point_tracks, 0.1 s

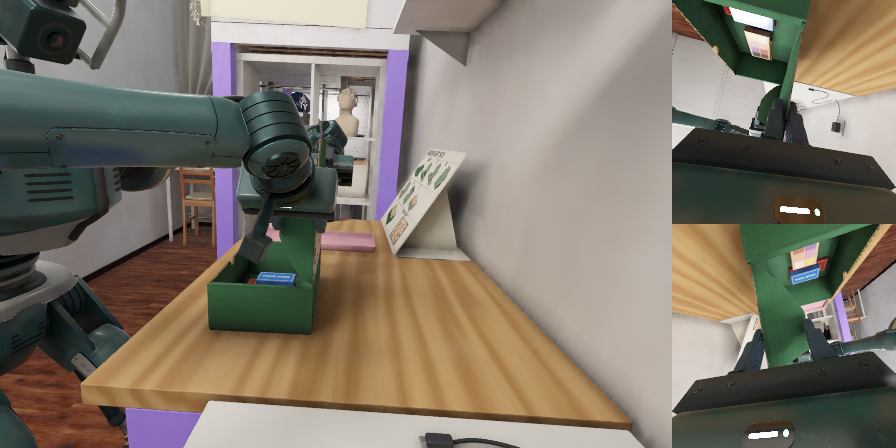R -53 -2 525, 3 37 93, -100 -7 6, 53. L -28 -41 698, -8 75 -66, 100 7 -4, 7. Base. Camera 285, 5 -97 -23
0: (284.9, 181.5, 0.413)
1: (323.4, 223.1, 0.523)
2: (272.8, 219.7, 0.527)
10: (326.1, 161.2, 0.777)
11: (327.1, 201.9, 0.697)
12: (313.0, 201.0, 0.698)
base: (0.000, 0.000, 0.000)

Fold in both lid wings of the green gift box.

0: (287.6, 181.4, 0.417)
1: (311.5, 221.8, 0.527)
2: (288.9, 220.3, 0.529)
10: (325.9, 161.2, 0.777)
11: (325.1, 201.9, 0.697)
12: (314.6, 201.2, 0.698)
